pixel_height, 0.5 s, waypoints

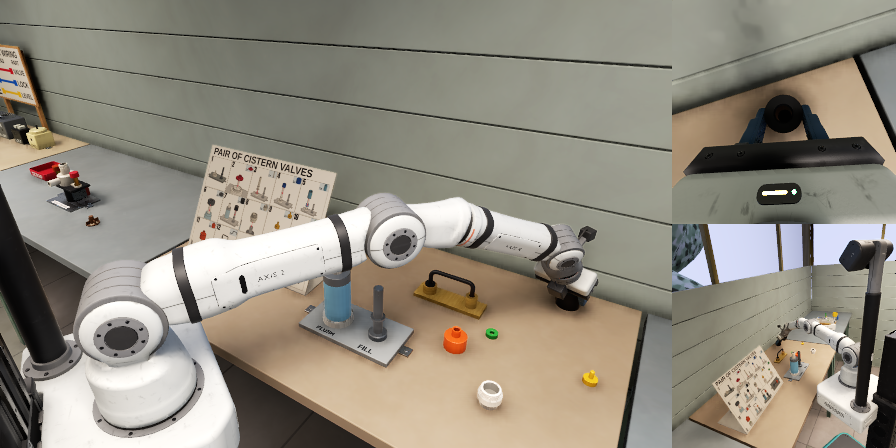R 506 649 829, 44 81 39, 67 0 -75, 49. Base. Camera 679, -1 48 88, 100 3 0

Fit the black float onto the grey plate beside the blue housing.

R522251166500482500498 B500500500
